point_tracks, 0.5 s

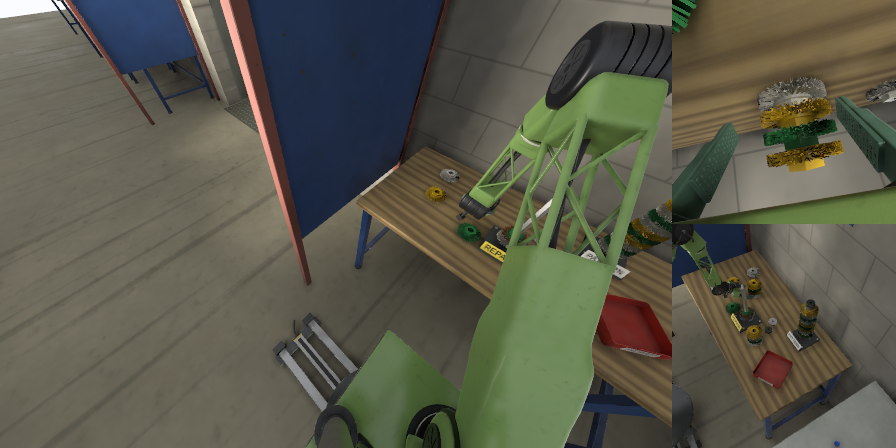R 633 -89 994, 55 -7 83, -70 -57 42, 104. Base. Camera 801, 0 -59 -81
0: (476.8, 202.8, 0.895)
1: (491.4, 210.7, 0.968)
2: (464.3, 195.7, 1.021)
base: (0.000, 0.000, 0.000)

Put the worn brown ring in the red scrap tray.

0: (490.7, 209.3, 0.777)
1: (499.9, 214.4, 0.860)
2: (480.6, 203.8, 0.892)
